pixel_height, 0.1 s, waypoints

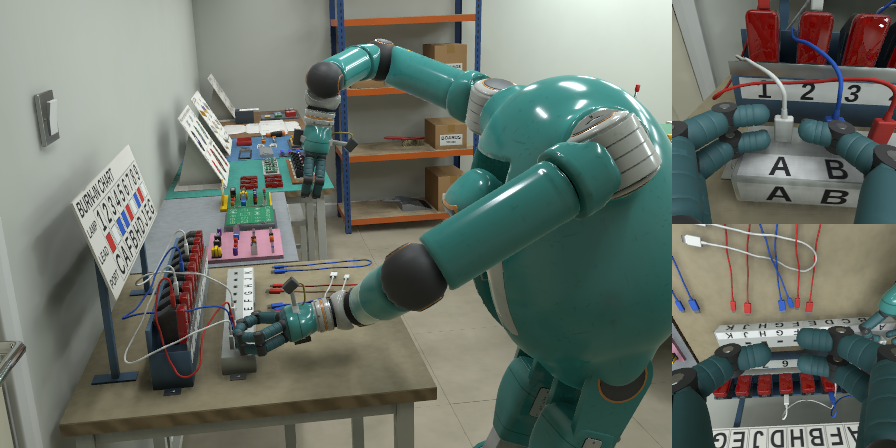R -70 347 1367, -19 98 -3, 12 -1 -99, 19, tips 0 -18 130, 12 17 131, -12 18 131. L -201 531 1111, -98 14 -16, -16 2 99, 21, tips 0 20 130, 12 -19 130, -12 -18 131. Base. Camera 587, -1 29 96, 100 4 0

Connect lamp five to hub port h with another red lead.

R307196239500499500499t500500500i500499499m500500500 L236335056500501501501t500500500i500500500m500499500 B500500500
